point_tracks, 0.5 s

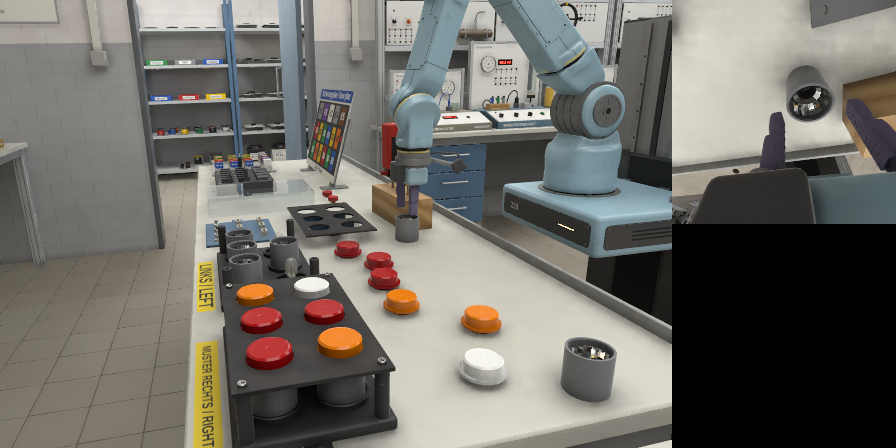R 154 -32 1022, 2 96 28, -24 -27 93, 57. Base. Camera 335, -3 -96 -28
0: (412.4, 148.1, 0.988)
1: (418.6, 212.1, 0.986)
2: (403.9, 202.8, 1.058)
base: (0.000, 0.000, 0.000)

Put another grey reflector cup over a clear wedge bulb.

0: (412.1, 155.7, 0.992)
1: (418.4, 219.3, 0.991)
2: (403.9, 209.7, 1.063)
